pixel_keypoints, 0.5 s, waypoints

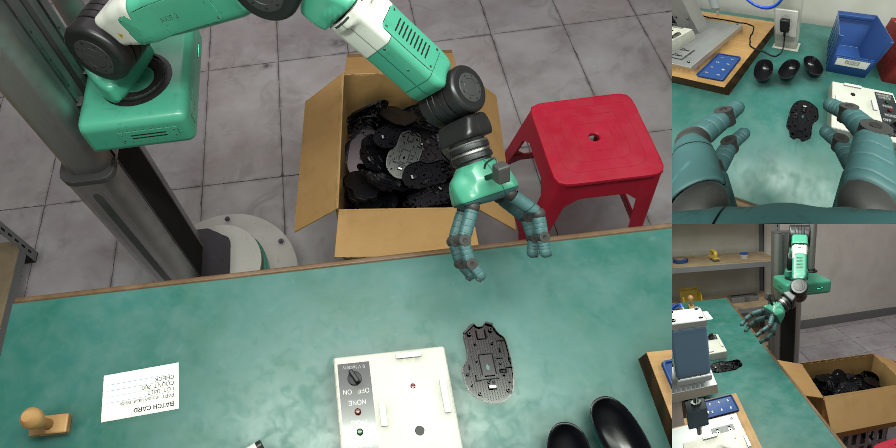R 248 52 807, 31 95 -2, -94 31 -15, 88, tips 18 -52 147, 18 52 147, -18 52 147, -18 -52 147. Camera 1641, -9 -51 -86

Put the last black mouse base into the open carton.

R649552509688663519620673545t500500500i500500500m500500500r500500500
